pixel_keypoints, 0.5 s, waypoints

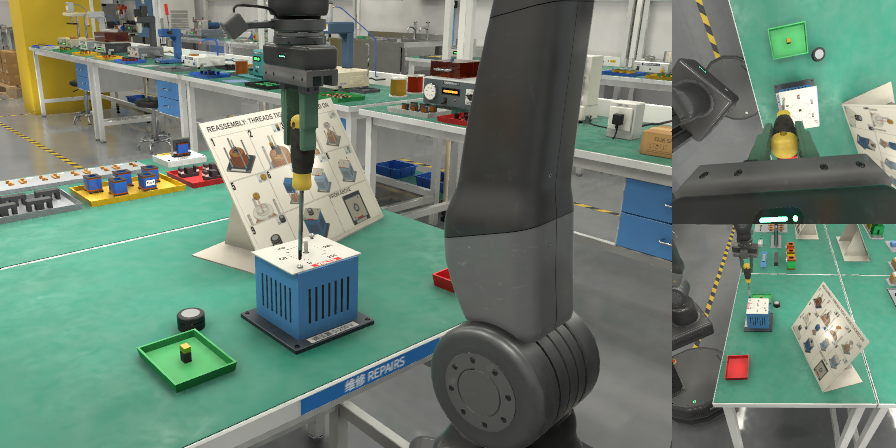R -48 -114 853, -1 95 32, -56 -27 78, 31. Base. Camera 469, 1 -95 -32

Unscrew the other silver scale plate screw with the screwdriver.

R461243504471385509454377499 B500500500
